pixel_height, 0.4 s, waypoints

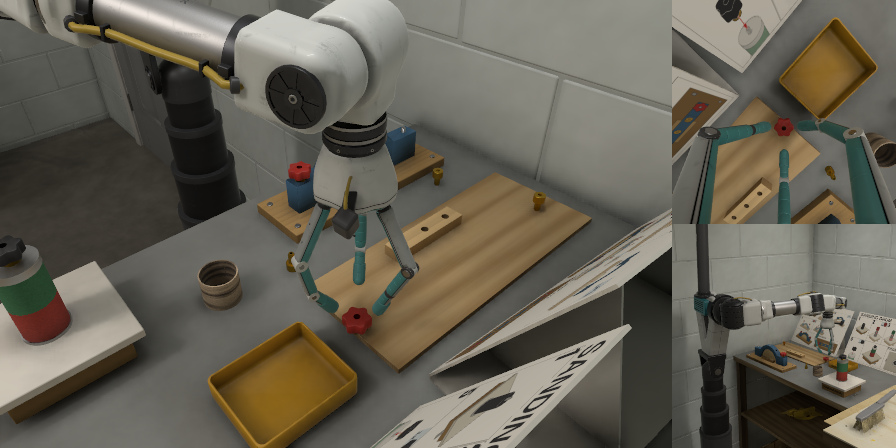R 8 448 438, 0 100 0, -80 0 60, 46, tips 0 -29 199, 26 14 199, -26 15 199. Camera 517, -2 62 79, 100 4 0

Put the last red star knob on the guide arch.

R356303052500501500500t500500500i500500500m500501500
